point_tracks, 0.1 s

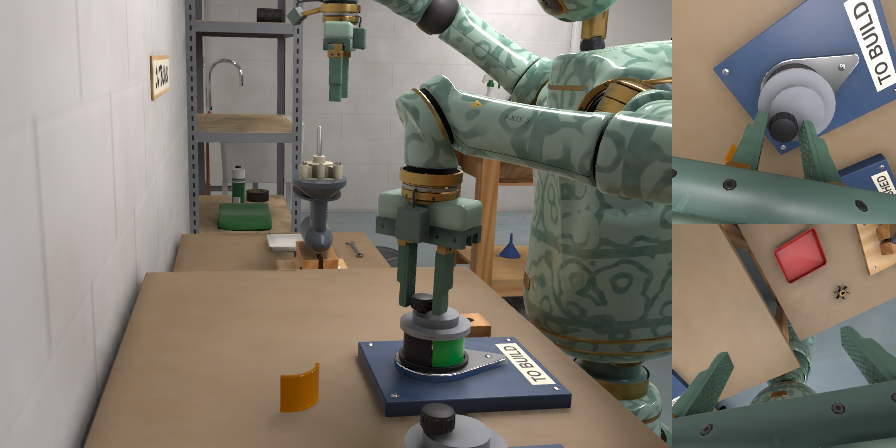R 5 -235 1314, -2 97 22, 11 -22 97, 110. L 101 87 847, -3 97 23, 80 16 -58, 33. Base. Camera 375, 2 -97 -22
0: (339.5, 22.3, 1.287)
1: (334.0, 93.6, 1.251)
2: (341.5, 90.1, 1.377)
10: (428.7, 196.1, 0.820)
11: (442.6, 303.3, 0.832)
12: (402.8, 293.2, 0.863)
base: (0.000, 0.000, 0.000)

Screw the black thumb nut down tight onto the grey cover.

0: (339.6, 22.4, 1.287)
1: (334.1, 93.6, 1.251)
2: (341.6, 90.2, 1.377)
10: (428.2, 195.5, 0.821)
11: (445.1, 299.4, 0.844)
12: (399.1, 296.1, 0.850)
